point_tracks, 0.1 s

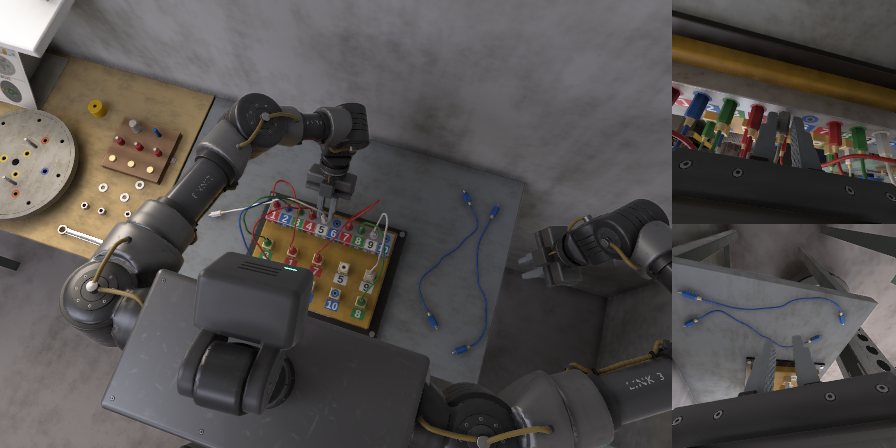R 410 94 1044, -26 32 91, 12 95 -30, 21. L -26 -26 1218, -16 78 60, 95 29 -13, 17. Base. Camera 1238, -4 -30 -95
0: (565.1, 251.8, 0.935)
1: (524.2, 257.5, 1.051)
2: (528.6, 276.2, 1.038)
10: (332.0, 172.1, 1.146)
11: (331.7, 214.9, 1.215)
12: (317.7, 210.7, 1.220)
base: (0.000, 0.000, 0.000)

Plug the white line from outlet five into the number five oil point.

0: (565.0, 251.8, 0.935)
1: (524.1, 257.5, 1.051)
2: (528.6, 276.2, 1.038)
10: (332.1, 171.2, 1.143)
11: (333.9, 214.7, 1.212)
12: (315.6, 209.2, 1.218)
